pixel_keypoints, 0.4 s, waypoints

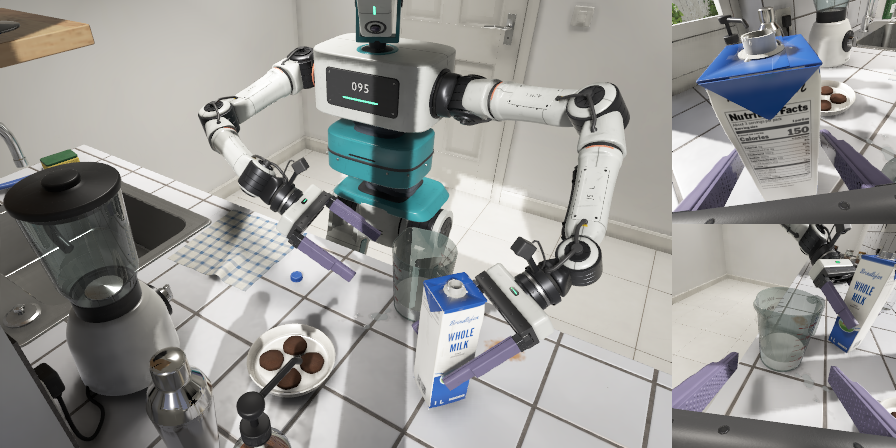R 51 58 955, 81 58 -4, -41 53 -74, 128. L 157 202 751, -82 56 10, -28 -54 79, 100. Camera 693, -2 -82 -57

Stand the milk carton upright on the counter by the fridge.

R476490500 L679613496
